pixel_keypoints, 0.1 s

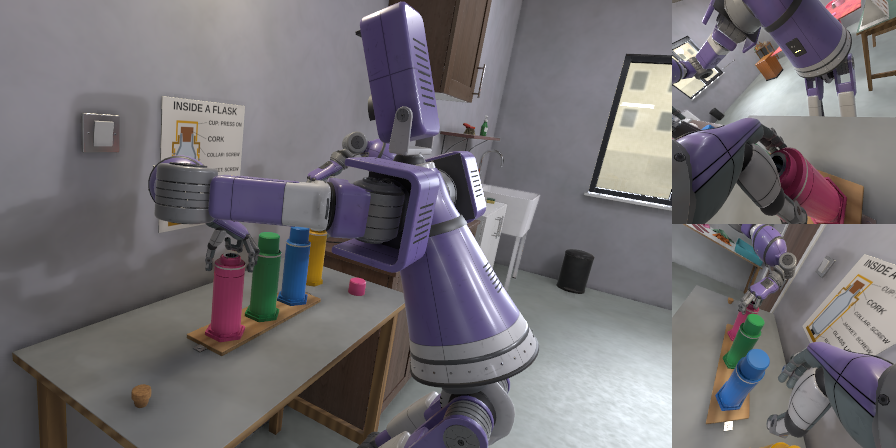R -53 -61 1333, -13 96 24, -89 0 -46, 47, tips 15 16 124, 24 78 125, 6 78 125, -10 41 66. L -254 100 1035, -12 96 24, -94 -4 -33, 80, tips 15 1 124, 24 -94 125, 6 -94 125, -10 -40 62. Base. Camera 571, 13 -96 -24

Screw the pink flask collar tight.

R487412499491470498473469501t500500500i500500500m500499500r500500499 L397489500374565481414557518t500499500i500500500m500500500r500500503
